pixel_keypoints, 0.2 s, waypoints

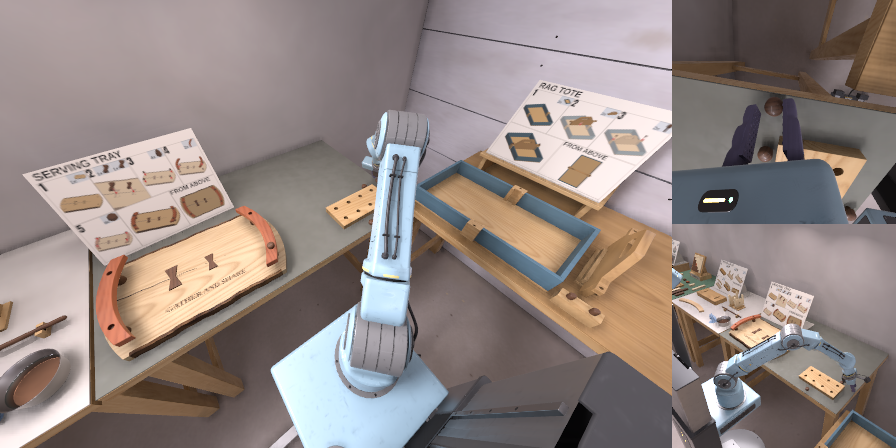R 195 -200 959, 20 39 90, 84 40 -37, 28. Base. Camera 616, 0 -66 -75

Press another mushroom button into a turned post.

R542404506538428505548433505 B500500500
